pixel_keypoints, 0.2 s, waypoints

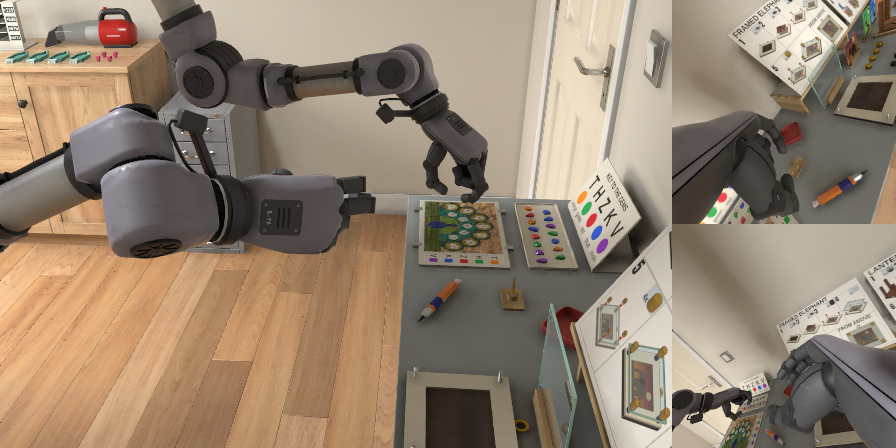R -5 -40 758, 29 -14 95, 95 12 -28, 36, tips 15 21 124, 23 72 126, 5 72 125, -11 40 66, -27 38 60. L 193 -42 1126, 3 87 49, -82 -26 52, 15, tips 16 -25 108, 23 -68 109, 5 -43 74, -11 -40 66, -27 -38 60. Base. Camera 712, -3 -87 -49

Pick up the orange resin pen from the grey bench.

R457489515470463513521472512t500500500i500500500m500500500r500499500l500500501 L621375509t500500500i500500500m500500500r500500500l500500499 B500500500
